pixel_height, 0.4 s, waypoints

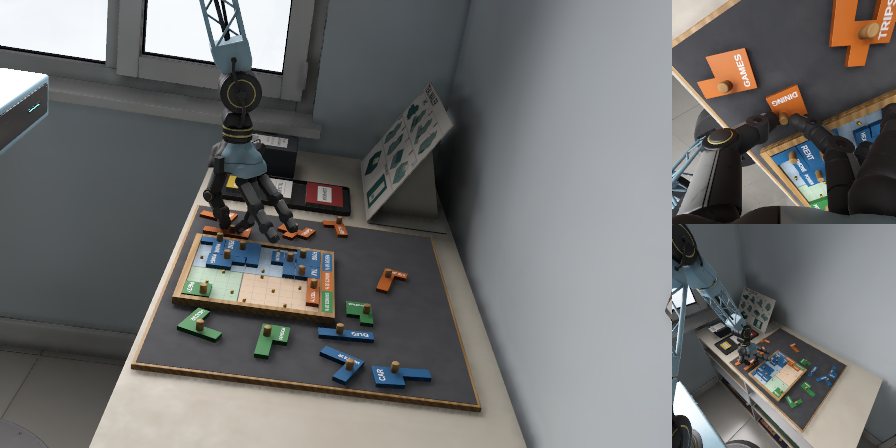R -113 662 1489, 6 100 -3, 87 -7 -49, 13, tips 0 -20 176, 30 124 157, 0 17 178, -30 119 162. Base. Camera 706, 6 39 92, 99 -15 0

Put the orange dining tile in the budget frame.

R233219048500500500487t500504499i500496504m500492498r500502498 B500500500
